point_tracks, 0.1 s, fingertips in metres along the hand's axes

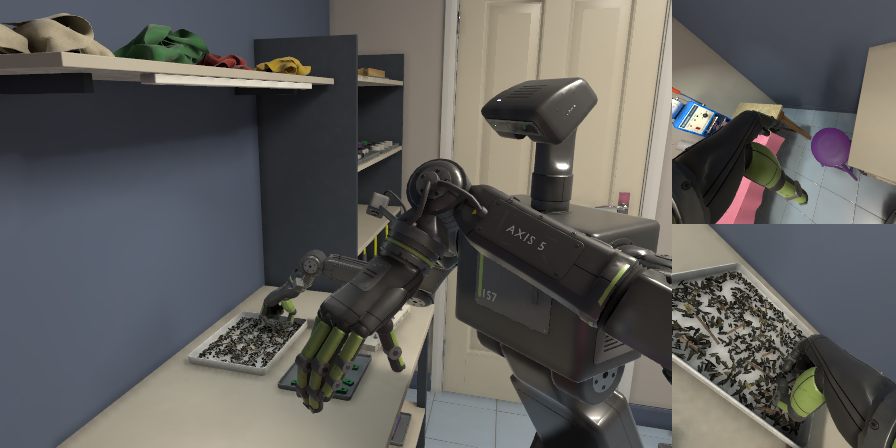R -167 297 1467, 0 97 24, -98 -4 17, 4, tips 18 33 106, 18 61 108, 6 44 74, -10 40 66, -22 39 60. L 20 169 569, 1 97 24, 88 -13 46, 96, tips 15 12 123, 21 -106 124, 4 -106 125, -13 -107 122, -28 -104 102. Base. Camera 662, -1 -97 -24
0: (275.6, 287.2, 1.438)
1: (281.0, 326.9, 1.465)
2: (272.8, 326.2, 1.469)
3 thumb: (0.018, 0.033, 0.106)
4 index: (0.018, 0.061, 0.108)
5 middle: (0.006, 0.044, 0.074)
6 ring: (-0.010, 0.040, 0.066)
7 little: (-0.022, 0.039, 0.060)
10: (352.3, 272.3, 0.541)
11: (395.7, 361.5, 0.596)
12: (305.6, 388.9, 0.543)
13 thumb: (0.015, 0.012, 0.123)
14 index: (0.021, -0.106, 0.124)
15 middle: (0.004, -0.106, 0.125)
16 ring: (-0.013, -0.107, 0.122)
17 little: (-0.028, -0.104, 0.102)
base: (0.000, 0.000, 0.000)

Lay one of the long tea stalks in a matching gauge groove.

0: (275.2, 289.7, 1.432)
1: (280.5, 329.6, 1.458)
2: (272.6, 328.8, 1.464)
6 ring: (-0.010, 0.041, 0.065)
7 little: (-0.021, 0.039, 0.060)
10: (352.3, 272.3, 0.541)
11: (395.6, 361.5, 0.596)
12: (305.5, 388.8, 0.543)
